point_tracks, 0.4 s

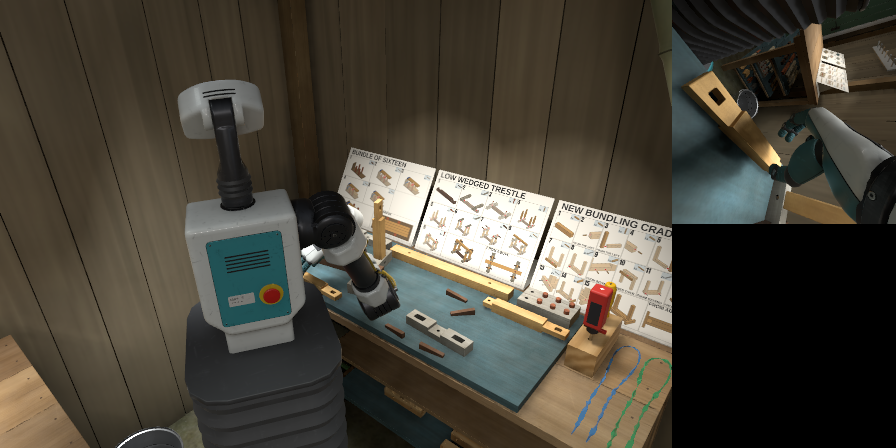R -92 141 1604, -35 55 76, -71 37 -60, 44, tips 15 17 124, 24 76 125, 7 76 125, -10 40 66, -21 39 59. Base. Camera 960, -7 -88 -47
0: (318.3, 247.6, 1.513)
1: (313.7, 262.5, 1.623)
2: (298.9, 271.0, 1.585)
3: (0.015, 0.017, 0.124)
4: (0.024, 0.076, 0.125)
5: (0.007, 0.076, 0.125)
6: (-0.010, 0.040, 0.066)
7: (-0.021, 0.039, 0.059)
base: (0.000, 0.000, 0.000)

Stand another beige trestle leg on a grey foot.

0: (319.5, 259.0, 1.533)
1: (314.9, 273.0, 1.643)
2: (300.3, 281.6, 1.605)
3: (0.015, 0.016, 0.124)
4: (0.024, 0.077, 0.125)
6: (-0.010, 0.040, 0.065)
